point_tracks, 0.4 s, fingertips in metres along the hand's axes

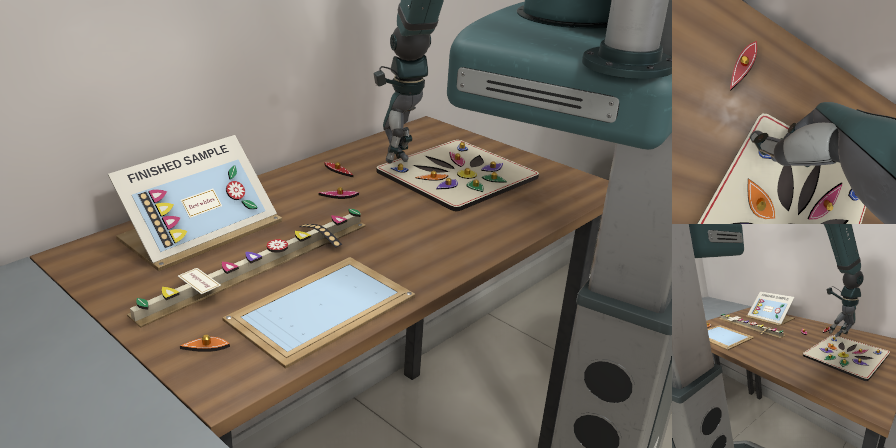R 147 -138 1578, 26 96 -9, -34 18 92, 0, tips 56 46 116, 21 45 120, 5 40 64. Base. Camera 671, 0 -88 -48
0: (390.8, 101.6, 1.588)
1: (408.1, 155.2, 1.568)
2: (403.9, 157.7, 1.587)
3 thumb: (0.056, 0.046, 0.116)
4 index: (0.021, 0.045, 0.120)
5 middle: (0.005, 0.040, 0.064)
base: (0.000, 0.000, 0.000)

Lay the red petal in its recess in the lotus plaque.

0: (365.6, 98.3, 1.596)
1: (372.5, 152.9, 1.570)
2: (370.7, 155.2, 1.590)
3 thumb: (0.056, 0.047, 0.116)
4 index: (0.020, 0.045, 0.120)
